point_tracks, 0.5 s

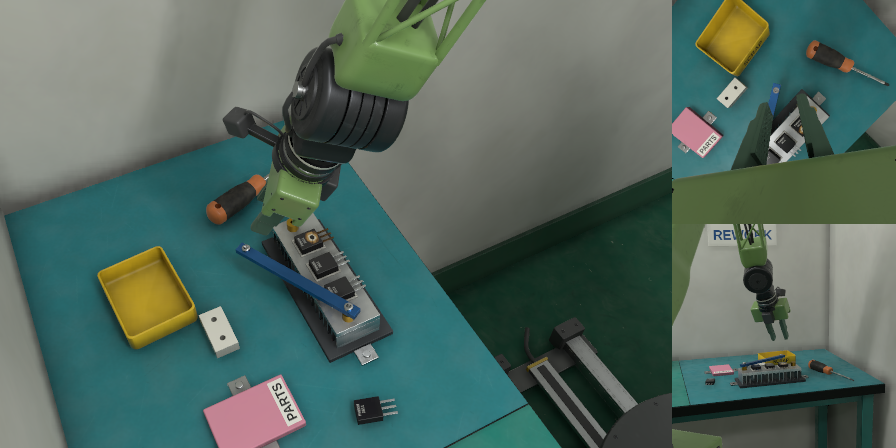R -90 -11 858, -42 44 80, 12 -84 53, 33. Base. Camera 769, -1 -65 -76
0: (298.8, 164.4, 0.762)
1: (257.4, 232.2, 0.844)
2: (265.2, 196.1, 0.872)
base: (0.000, 0.000, 0.000)

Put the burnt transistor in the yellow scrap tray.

0: (323.3, 131.7, 0.797)
1: (281.3, 221.5, 0.844)
2: (280.5, 194.4, 0.884)
